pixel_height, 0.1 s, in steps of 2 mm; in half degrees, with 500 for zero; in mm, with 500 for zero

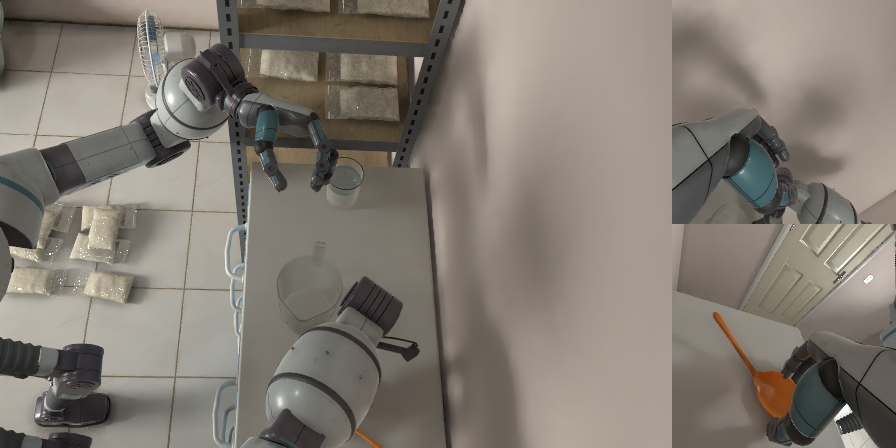R 67 1247 298, -10 99 8, -60 1 -80, 65, tips 22 15 153, 30 99 154, 6 101 155. L 16 910 559, 16 10 -98, -99 5 -16, 36, tips 22 -30 153, 30 -86 155, 6 -86 154. Camera 2154, 7 88 46, 100 -8 0

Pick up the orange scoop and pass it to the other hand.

R315393459500500500485t501516499i500490499m500493499 L297177622500500500499t500500500i500500500m500501500
